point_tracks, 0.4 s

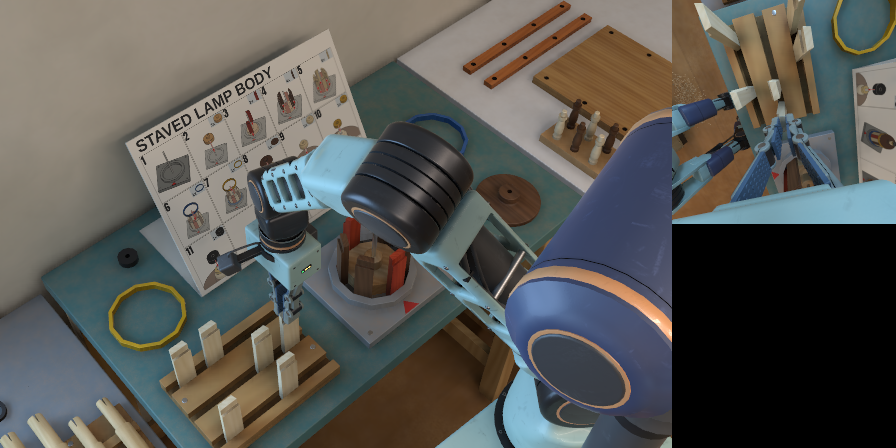R -75 127 1299, -2 62 79, -68 -58 44, 9. Base. Camera 2028, 1 -62 -78
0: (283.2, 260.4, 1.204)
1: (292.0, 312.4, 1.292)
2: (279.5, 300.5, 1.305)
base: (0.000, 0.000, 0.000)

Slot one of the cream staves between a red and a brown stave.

0: (299.6, 245.1, 1.191)
1: (305.5, 296.5, 1.281)
2: (296.2, 288.7, 1.289)
